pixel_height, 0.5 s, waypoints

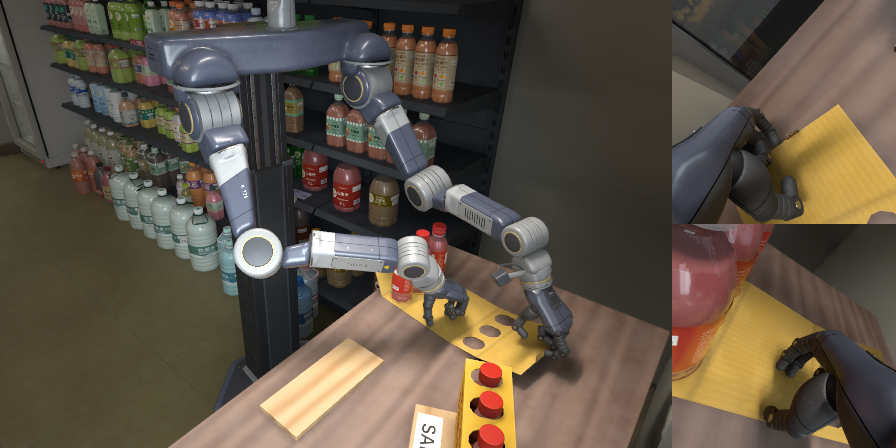R 247 719 859, 0 100 0, 87 0 49, 43, tips 15 18 124, 24 76 125, 7 76 125, -10 40 66, -21 39 59. L 414 695 738, -10 99 13, -62 -16 77, 24, tips 16 -21 107, 16 -76 109, 6 -43 74, -10 -40 66, -22 -39 60. Base. Camera 735, 0 48 88, 100 -1 0

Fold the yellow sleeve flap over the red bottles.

R437319008500500500504t501496501i500500500m500501501r500500500l501500500 L526329070501500501495t500500500i501509498m500501500r500500500l500500500 B500500500
